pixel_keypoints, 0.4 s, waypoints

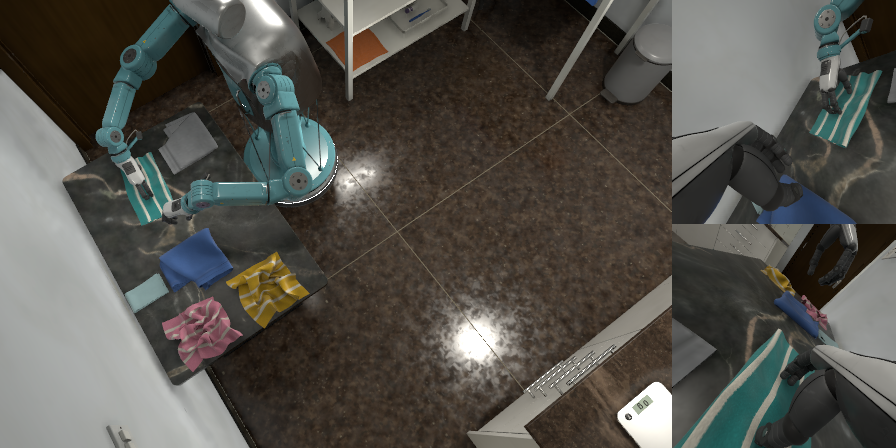R -696 -140 1844, 4 38 93, 44 83 -36, 70, tips 15 4 124, 21 89 126, 4 89 125. L -505 -19 1645, -5 38 92, 99 -7 9, 26, tips 15 -26 124, 21 -68 125, 4 -68 125. Base. Camera 2409, -3 -37 -93

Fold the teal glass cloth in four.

R298420504307427505315459503t500500500i500501499m500500500 L337467500351489500340491500t500500500i500500500m500500499
